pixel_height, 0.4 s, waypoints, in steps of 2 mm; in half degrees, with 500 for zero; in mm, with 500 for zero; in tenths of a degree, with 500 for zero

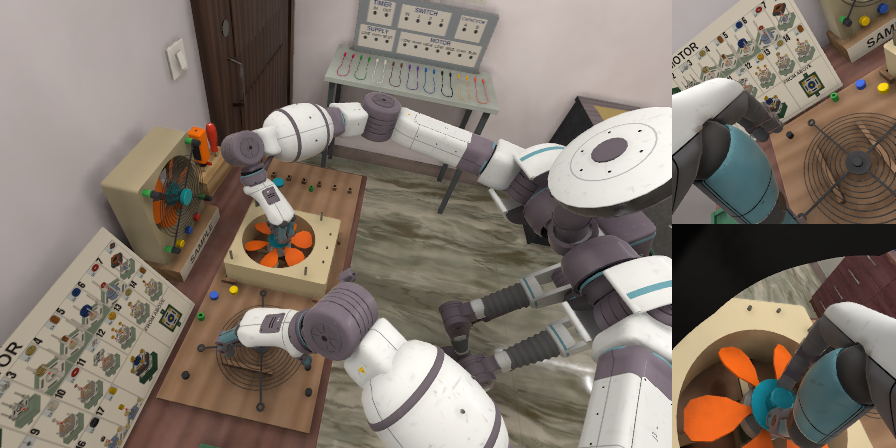R -71 767 629, 1 100 1, 65 0 -76, 9, tips 21 36 153, 24 78 154, 9 54 88. L -52 680 273, 0 100 0, 98 0 -18, 119, tips 22 14 152, 30 -130 154, 6 -130 154. Base. Camera 1697, 8 74 66, 99 -11 0

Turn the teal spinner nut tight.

R278233465500590501491t503525492i504476491m500500493 L268349509500500500500 B500500500
